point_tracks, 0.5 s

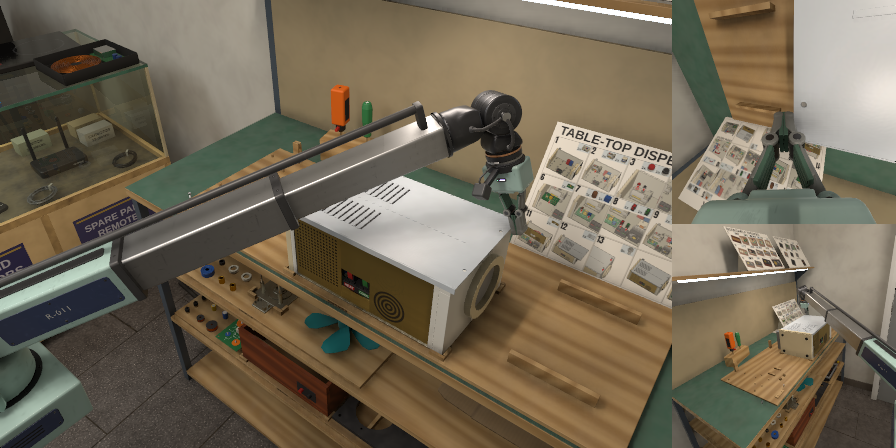R 347 4 1039, 31 87 39, -71 -6 70, 0. Base. Camera 829, -2 -80 -60
0: (505.8, 167.6, 0.992)
1: (522.5, 225.3, 1.032)
2: (512.6, 224.7, 1.046)
base: (0.000, 0.000, 0.000)

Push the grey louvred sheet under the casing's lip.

0: (502.2, 166.7, 0.996)
1: (518.8, 224.2, 1.035)
2: (509.0, 223.6, 1.049)
